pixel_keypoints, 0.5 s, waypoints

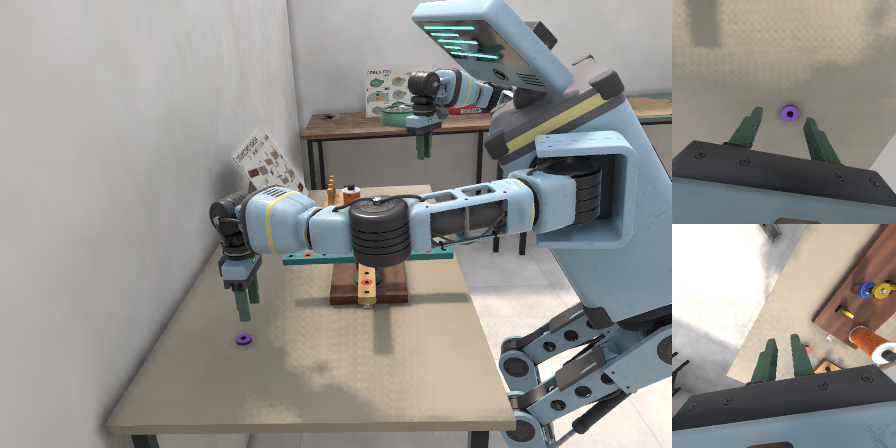R 266 -210 1512, 7 92 38, -74 30 -60, 20. L -179 171 1037, 8 92 38, -12 39 -91, 58. Base. Camera 617, -7 -92 -38

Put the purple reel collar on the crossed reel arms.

R586336500590393500582397500 L397580505400672505411639504
